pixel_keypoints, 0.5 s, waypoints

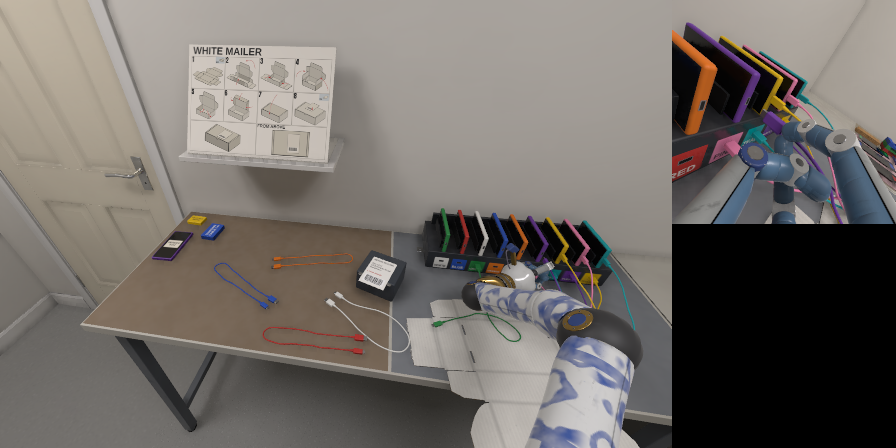R 590 121 851, 91 -25 32, 40 57 -72, 13, tips 0 29 101, 7 3 144, -7 3 144. Base. Camera 721, 0 -80 -60

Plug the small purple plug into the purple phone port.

R674578515701555509708561520t500499500i494499497m504499498 B500500500
